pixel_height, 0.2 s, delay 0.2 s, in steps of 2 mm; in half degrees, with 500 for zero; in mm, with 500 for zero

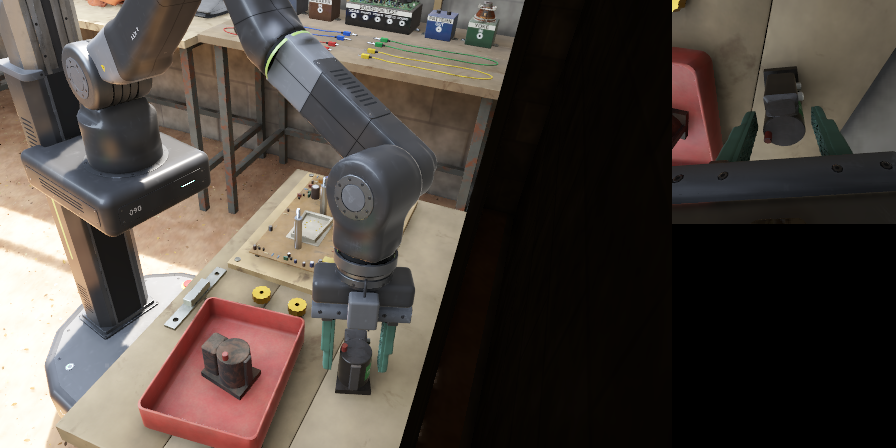R 52 492 393, -1 98 -18, 100 0 -2, 55. Camera 1375, 3 59 80, 100 -6 0

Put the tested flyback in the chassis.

R354359440500500500460
